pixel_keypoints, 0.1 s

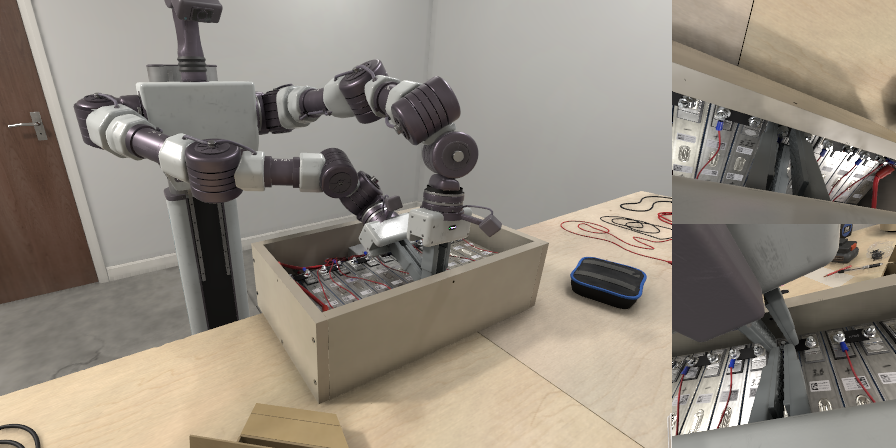R 159 101 639, 48 72 -49, -84 21 -50, 4. L 165 109 630, -5 96 26, -80 12 -59, 16. Camera 443, -1 -93 -38

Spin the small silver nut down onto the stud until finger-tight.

R551511499593584497585589501 L602492503589597499600588505
